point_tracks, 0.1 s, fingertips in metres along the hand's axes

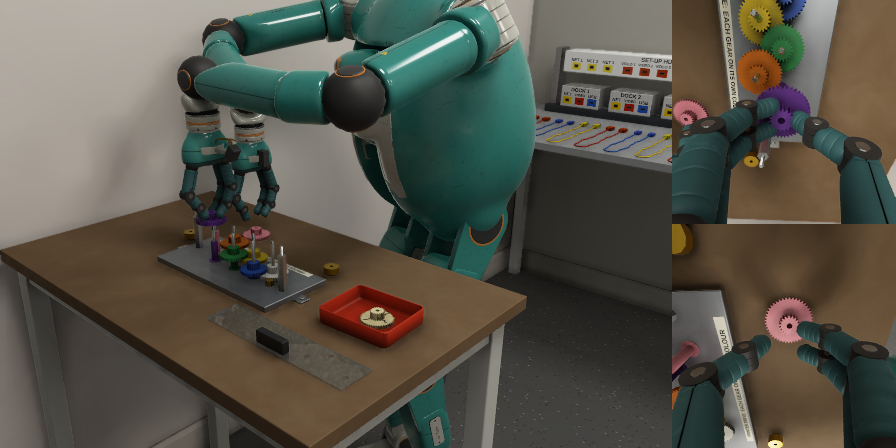R -167 -27 1347, 1 93 35, 67 -27 69, 23, tips 0 -20 146, 12 19 147, -12 19 146. L -226 -25 1191, 1 94 35, -67 26 -69, 10, tips 0 14 145, 12 -12 147, -12 -13 146. Base. Camera 506, 0 -94 -35
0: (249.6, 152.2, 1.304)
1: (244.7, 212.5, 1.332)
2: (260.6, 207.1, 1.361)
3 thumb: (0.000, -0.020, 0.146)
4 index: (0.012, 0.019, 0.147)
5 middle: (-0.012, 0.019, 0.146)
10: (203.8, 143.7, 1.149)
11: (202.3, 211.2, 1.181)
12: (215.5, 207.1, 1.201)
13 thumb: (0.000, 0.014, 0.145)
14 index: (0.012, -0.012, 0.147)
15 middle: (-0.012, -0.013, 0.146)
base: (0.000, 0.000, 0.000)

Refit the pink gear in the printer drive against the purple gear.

0: (249.8, 154.9, 1.309)
1: (244.9, 214.9, 1.337)
2: (260.8, 209.4, 1.366)
3 thumb: (0.000, -0.021, 0.145)
4 index: (0.012, 0.020, 0.147)
5 middle: (-0.012, 0.020, 0.146)
10: (205.1, 144.9, 1.153)
11: (206.0, 211.5, 1.189)
12: (214.9, 208.7, 1.202)
13 thumb: (0.000, 0.004, 0.140)
14 index: (0.012, -0.004, 0.144)
15 middle: (-0.012, -0.007, 0.144)
